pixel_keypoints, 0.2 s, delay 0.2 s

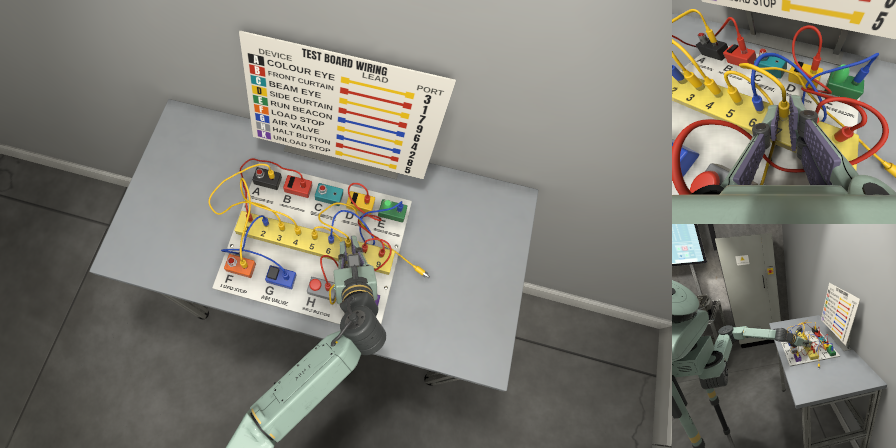R 29 55 1134, -9 -58 81, 99 -11 3, 13. Base. Camera 2020, -1 -34 -94

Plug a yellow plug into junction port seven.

R518590506506537505517536505 B500500500
